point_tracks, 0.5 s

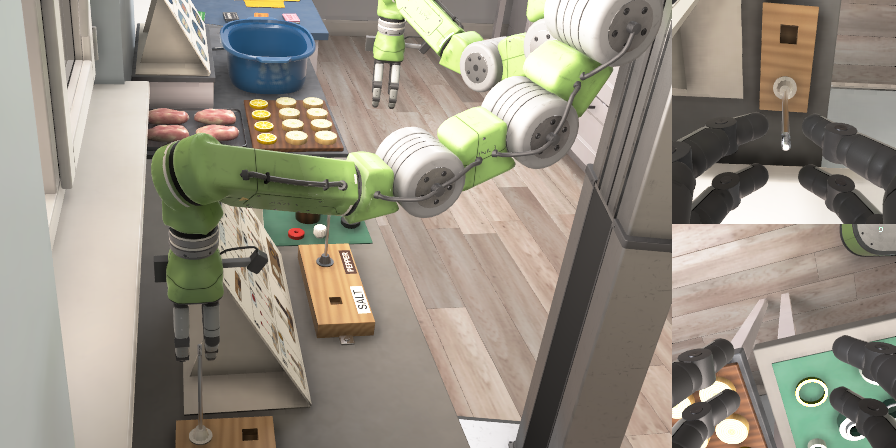R 109 -294 1863, -8 85 51, -4 51 -86, 60, tips 18 -38 146, 18 38 147, -18 38 147, -18 -38 147. L -184 155 1071, -7 85 52, 19 52 -83, 20, tips 18 18 147, 18 -18 147, -18 -18 146, -18 18 146. Base. Camera 887, 8 -85 -51
0: (388.5, 43.5, 1.802)
1: (382.5, 87.9, 1.898)
2: (382.9, 101.1, 1.829)
3: (0.018, -0.038, 0.146)
4: (0.018, 0.038, 0.147)
5: (-0.018, 0.038, 0.147)
6: (-0.018, -0.038, 0.147)
10: (193.5, 265.5, 1.009)
11: (195.7, 351.0, 1.054)
12: (194.3, 331.5, 1.087)
13: (0.018, 0.018, 0.147)
14: (0.018, -0.018, 0.147)
15: (-0.018, -0.018, 0.146)
16: (-0.018, 0.018, 0.146)
base: (0.000, 0.000, 0.000)

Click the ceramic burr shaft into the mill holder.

0: (388.2, 43.6, 1.801)
1: (382.3, 87.9, 1.897)
2: (382.7, 101.2, 1.829)
10: (185.1, 322.4, 1.051)
11: (187.0, 402.5, 1.096)
12: (185.9, 382.0, 1.130)
13: (0.018, 0.019, 0.146)
14: (0.018, -0.018, 0.146)
15: (-0.018, -0.017, 0.146)
